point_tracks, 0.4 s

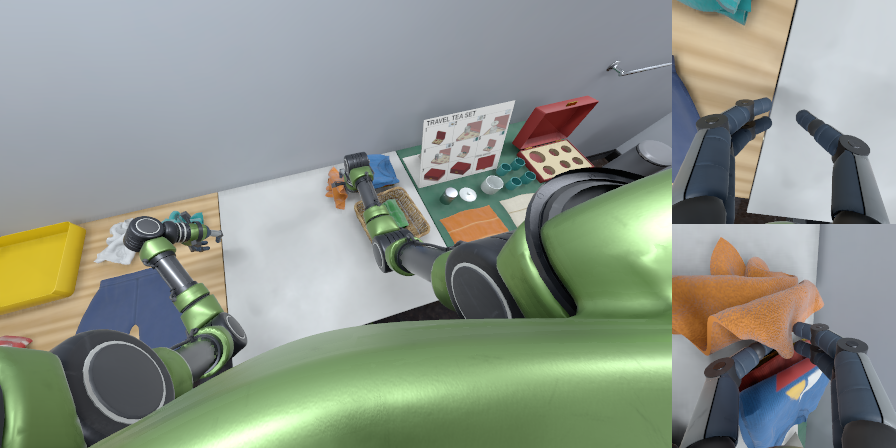R 39 -197 1025, -22 -24 95, -25 -92 -29, 17, tips 0 -16 146, 12 18 147, -12 18 147. L -451 67 827, -4 31 95, 90 -41 17, 26, tips 0 22 146, 12 -21 147, -12 -21 147. Base. Camera 1682, 0 -44 -90
0: (351.4, 180.9, 0.912)
1: (344.7, 183.1, 1.031)
2: (342.8, 175.0, 1.020)
3: (0.000, -0.016, 0.146)
4: (0.012, 0.018, 0.147)
5: (-0.012, 0.018, 0.147)
10: (191.8, 232.8, 0.713)
11: (216.5, 239.0, 0.831)
12: (204.0, 244.3, 0.823)
13: (0.000, 0.022, 0.146)
14: (0.012, -0.021, 0.147)
15: (-0.012, -0.021, 0.147)
base: (0.000, 0.000, 0.000)

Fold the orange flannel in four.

0: (351.5, 182.0, 0.913)
1: (344.4, 182.3, 1.029)
2: (343.4, 177.9, 1.023)
3: (0.000, -0.006, 0.146)
4: (0.012, 0.010, 0.147)
5: (-0.012, 0.010, 0.147)
10: (191.8, 232.8, 0.713)
11: (216.6, 239.0, 0.831)
12: (204.0, 244.4, 0.823)
15: (-0.012, -0.021, 0.146)
